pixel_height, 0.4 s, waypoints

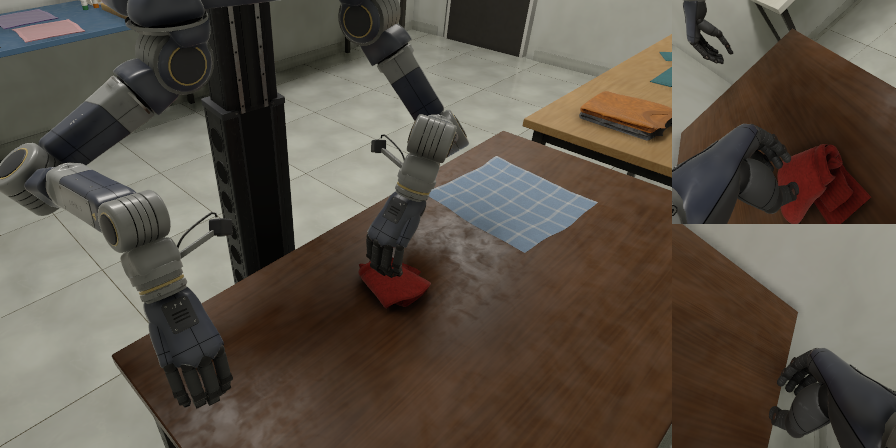R -181 583 441, -1 100 0, 59 0 -80, 28, tips 15 25 124, 21 69 125, 4 68 125, -12 69 122, -28 71 109. L 95 615 731, 16 98 14, 72 -21 67, 27, tips 15 -26 124, 21 -68 126, 4 -68 125, -12 -68 122, -27 -70 109. Base. Camera 835, -1 59 81, 100 1 0

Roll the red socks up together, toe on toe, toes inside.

R208376253501499500501t500500500i500500500m500500500r500500500l499500500 L379263224512507488501t500500500i500499499m500499500r500500500l500500500 B500500500
